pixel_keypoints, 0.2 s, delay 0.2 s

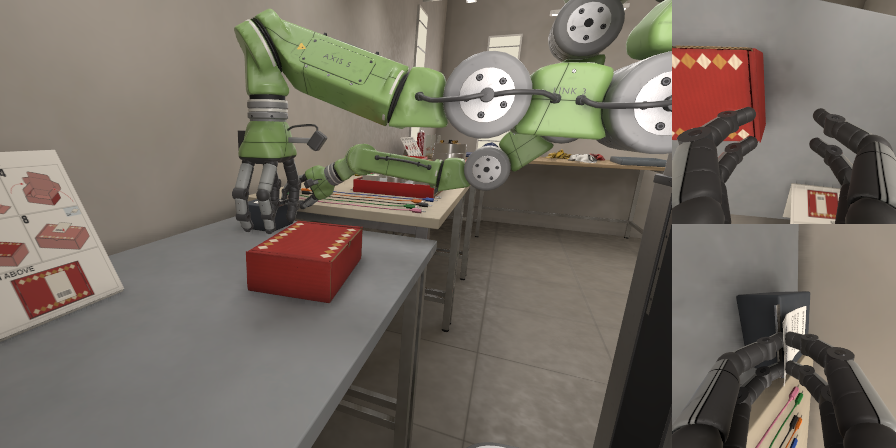R -134 -74 1097, -80 37 47, -43 -90 -2, 0, tips 18 -4 146, 18 7 146, -18 7 147, -18 -4 145. L -104 -10 598, -2 97 25, -29 23 -93, 60, tips 19 38 146, 18 -38 146, -18 -38 147, -18 38 146. Base. Camera 300, 2 -97 -25

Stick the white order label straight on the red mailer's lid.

R491412483461447484456433484t500512494i500481490m500480490r500515492 L433374499t500500500i500500500m500500500r500500500 B500500500
